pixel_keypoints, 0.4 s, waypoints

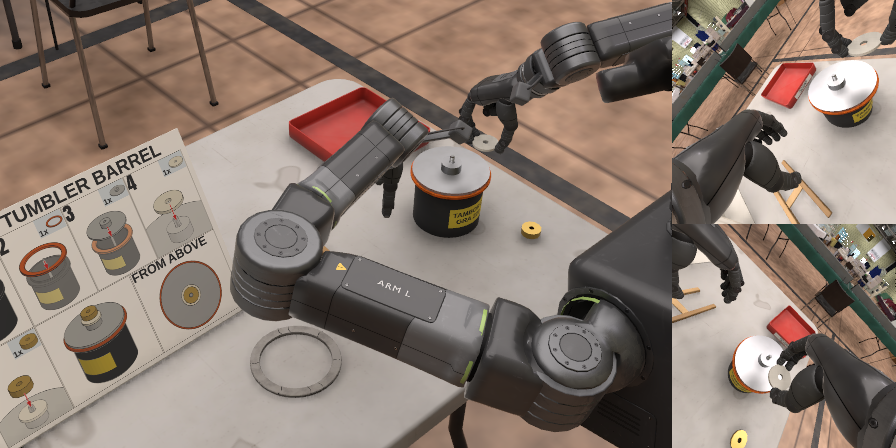R 243 -137 1503, -2 75 66, -78 -43 46, 35, tips 15 21 124, 24 71 126, 6 71 125, -10 42 56, -22 42 50. L 70 -48 1446, -1 74 67, 19 66 -73, 60, tips 15 -9 125, 21 -84 125, 4 -84 125, -13 -85 122, -27 -87 109. Base. Camera 1062, 1 -75 -66

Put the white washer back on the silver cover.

R625270507627371509606357505t501512497i499493498m500495499r500500501l500500500 L547360500550479499537428501i500500500m500500500r500500500l500500500 B500500500
